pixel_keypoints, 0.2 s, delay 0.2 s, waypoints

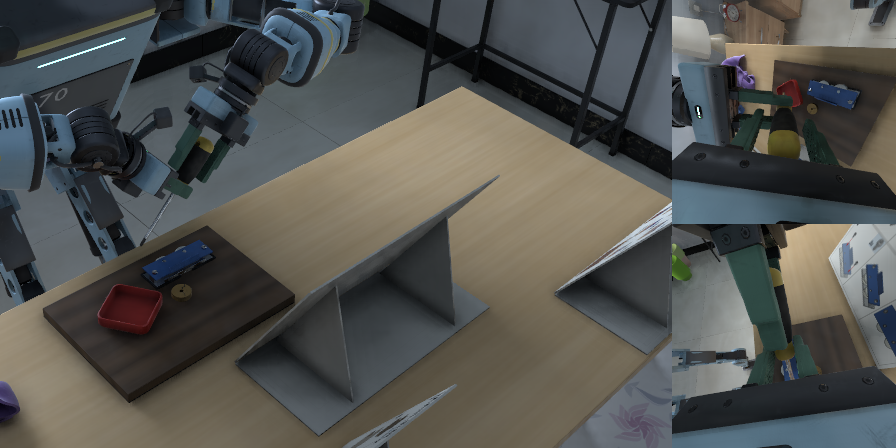R -255 -62 1492, 44 28 85, 70 49 -52, 26. L -234 -90 1490, -54 84 7, 54 28 79, 55. Base. Camera 1895, 8 -77 -63

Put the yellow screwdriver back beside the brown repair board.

R295404499337436495345445504 L408279494383387494353362494 B500500500
